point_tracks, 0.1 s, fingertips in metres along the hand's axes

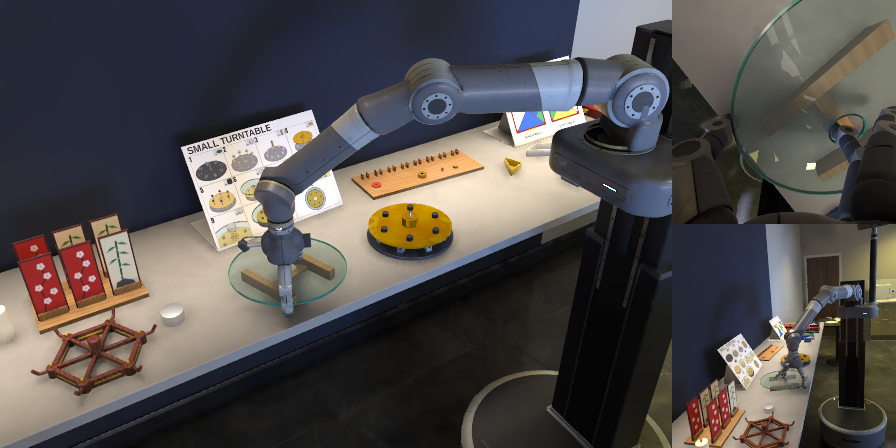R -117 155 1534, 4 83 55, -6 -55 83, 116, tips 0 -74 175, 30 124 158, 0 66 178, -30 119 161. Base. Camera 972, -4 -85 -53
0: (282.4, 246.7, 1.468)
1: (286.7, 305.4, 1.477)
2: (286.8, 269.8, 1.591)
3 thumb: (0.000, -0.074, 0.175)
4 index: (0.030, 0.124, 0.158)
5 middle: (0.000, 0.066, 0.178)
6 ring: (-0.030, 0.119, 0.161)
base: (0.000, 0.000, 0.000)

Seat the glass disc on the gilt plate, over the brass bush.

0: (282.2, 231.0, 1.450)
1: (285.9, 288.6, 1.465)
2: (286.4, 257.3, 1.567)
3 thumb: (0.000, -0.037, 0.176)
4 index: (0.030, 0.125, 0.157)
5 middle: (0.000, 0.012, 0.170)
6 ring: (-0.030, 0.113, 0.166)
